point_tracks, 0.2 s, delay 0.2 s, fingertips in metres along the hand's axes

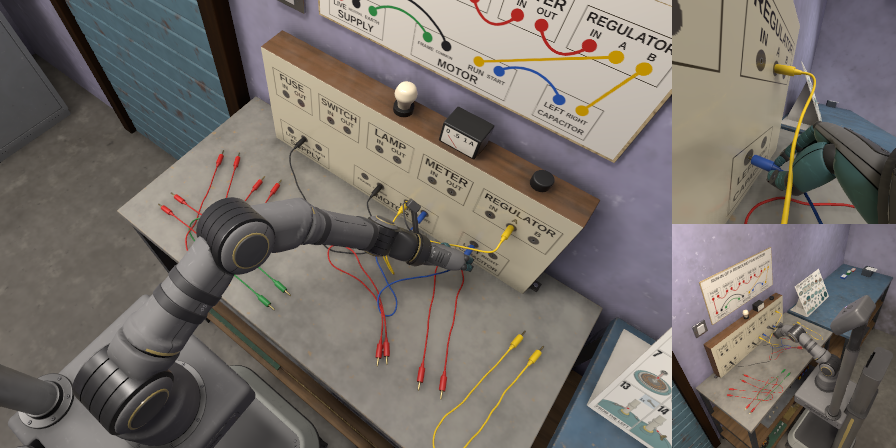R 268 71 962, 56 9 82, 73 40 -55, 2, tips 13 28 104, 14 49 106, 6 36 62. Base. Camera 1739, 0 -51 -86
0: (441.6, 254.9, 0.863)
1: (458.3, 254.4, 0.968)
2: (467.5, 259.0, 0.956)
3 thumb: (0.013, 0.028, 0.104)
4 index: (0.014, 0.049, 0.106)
5 middle: (0.006, 0.036, 0.062)
base: (0.000, 0.000, 0.000)

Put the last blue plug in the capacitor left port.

0: (442.4, 252.9, 0.865)
1: (459.3, 252.7, 0.969)
2: (467.8, 256.9, 0.958)
3 thumb: (0.013, 0.034, 0.103)
4 index: (0.015, 0.040, 0.104)
